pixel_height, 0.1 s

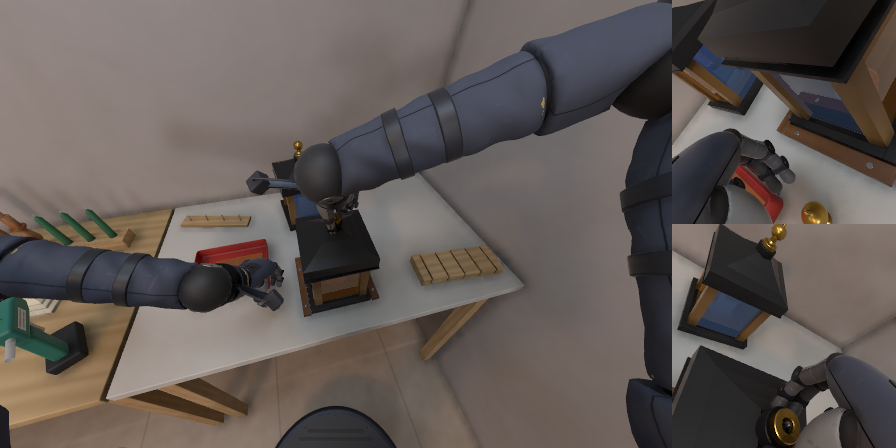R -4 346 353, 8 100 3, 10 -4 99, 30, tips 16 25 124, 24 70 125, 6 70 125, -11 43 56, -22 42 51. L -160 513 279, 0 100 0, -26 0 -97, 40, tips 15 -19 124, 24 -74 125, 6 -74 125, -10 -40 66, -21 -39 60. Base. Head 0 45. Camera 590, 0 71 71, 100 0 0

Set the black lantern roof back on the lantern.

R333222242500502500485t502522493i498485496m500492497r500500500l501499501 L270291077500500500499t500500500r500500500l500500500 B500500500 E500500
